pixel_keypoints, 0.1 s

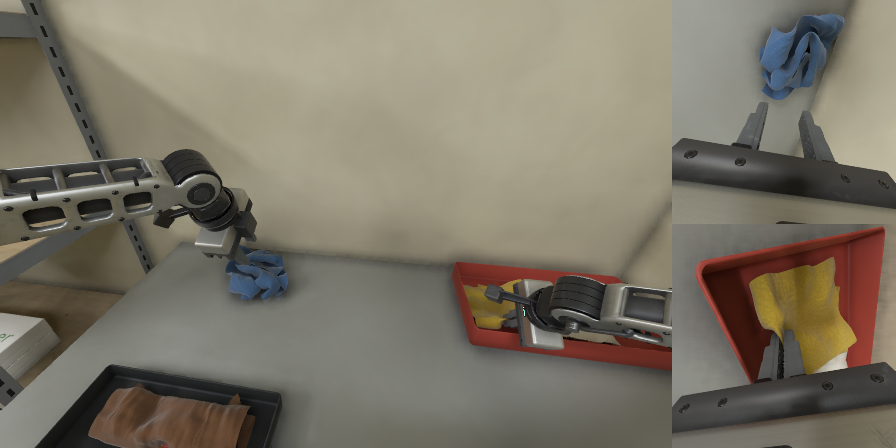R 362 201 593, 9 43 90, 13 -90 42, 4. L -175 47 557, 8 51 86, 14 -86 50, 39. Base. Head -6 32. Camera 513, 0 -85 -52

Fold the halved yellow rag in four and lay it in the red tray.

R705620501673643502672630498 L384485500 B500500500
